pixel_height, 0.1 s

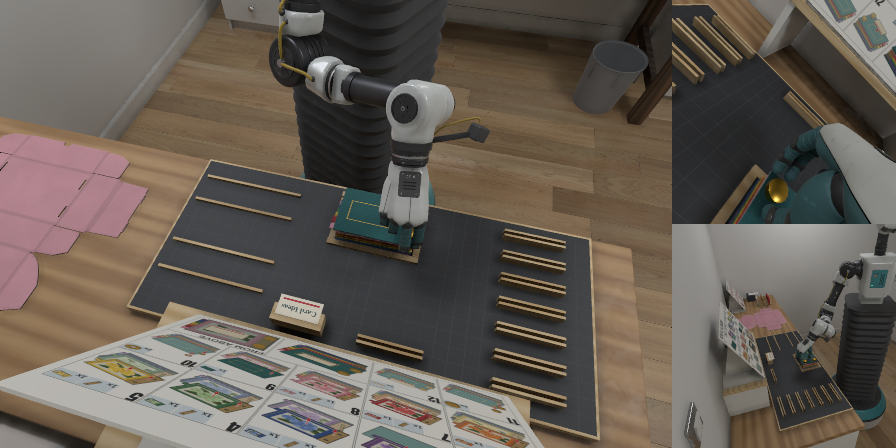R 113 650 391, -1 100 0, -11 0 -99, 31, tips 16 23 125, 24 69 125, 6 70 126, -10 41 58, -22 41 52. Base. Camera 725, -2 85 53, 100 3 0

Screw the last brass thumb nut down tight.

R408230077500436500503t499499499i500502500m500501500r500499506l501499505 B500500500
